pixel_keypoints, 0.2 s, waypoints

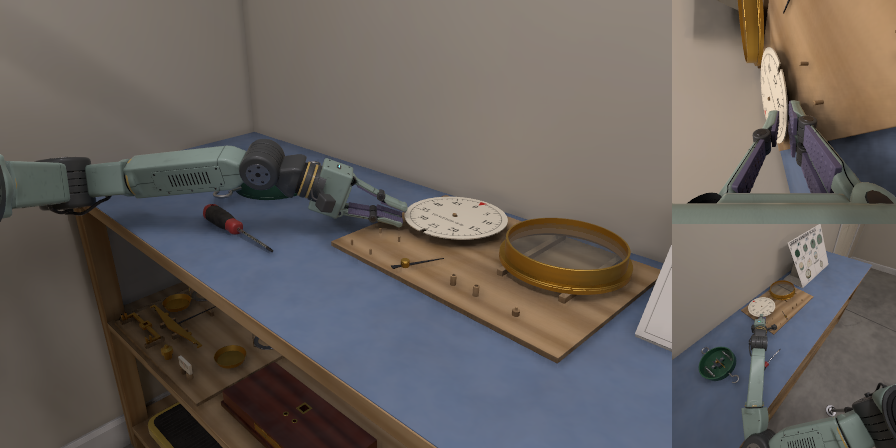R 104 -23 1000, 94 32 10, -34 84 42, 12. Base. Camera 444, -3 -90 -42

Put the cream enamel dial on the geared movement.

R500453504568463498563487498 B500500500
